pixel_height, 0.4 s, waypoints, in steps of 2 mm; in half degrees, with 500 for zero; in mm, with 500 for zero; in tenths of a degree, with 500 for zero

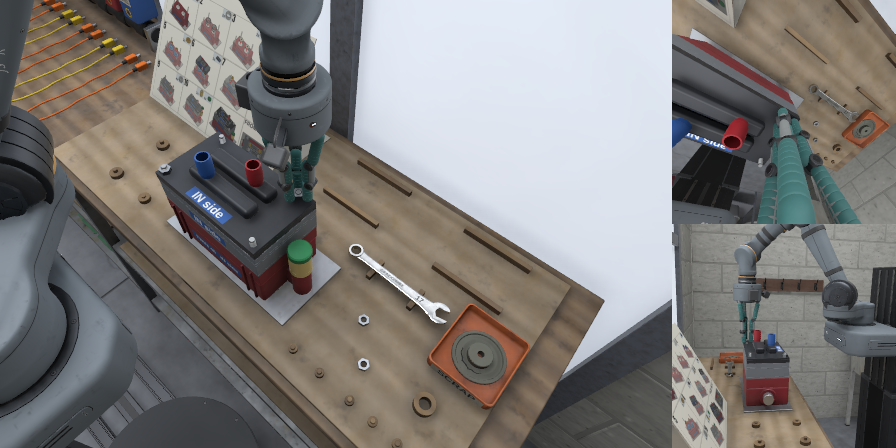R -46 517 439, 1 100 0, 83 -1 56, 15. Base. Camera 1560, 2 81 59, 100 -2 0

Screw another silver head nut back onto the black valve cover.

R298190521501602501496 B500500500
